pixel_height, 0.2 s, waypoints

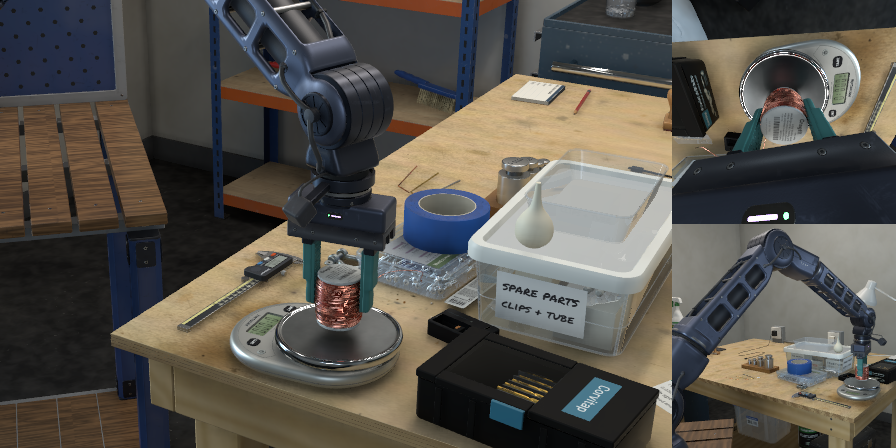R 15 581 1130, -1 100 0, -94 -1 33, 53. Camera 664, 1 40 92, 100 -2 0

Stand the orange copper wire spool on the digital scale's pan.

R337304071500500500490
